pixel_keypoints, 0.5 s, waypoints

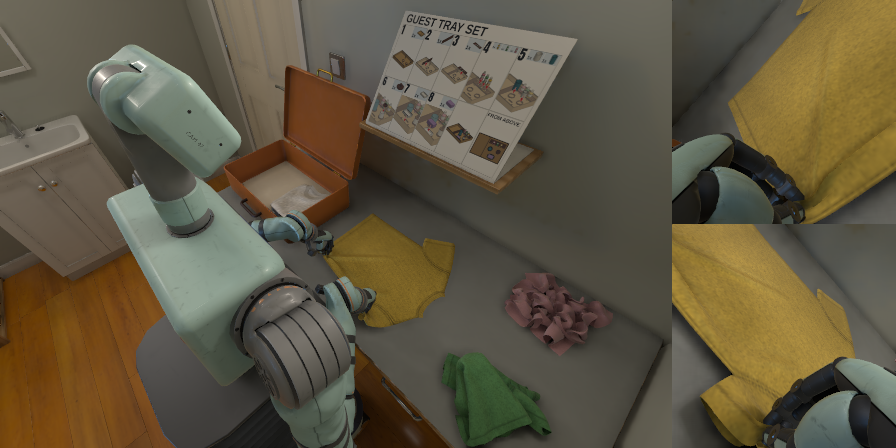R 76 242 866, 0 73 68, 75 -45 49, 0, tips 14 38 102, 19 47 104, 7 45 104. L -38 97 1045, 0 74 68, -74 46 -49, 0, tips 14 -38 102, 19 -47 104, 4 -45 103. Base. Camera 836, -7 -69 -72

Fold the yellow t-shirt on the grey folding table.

R544559503534606492538601494t504531480i497477488m498490494 L494492504489535496493532498t504471481i497524487m500508495 B500500500
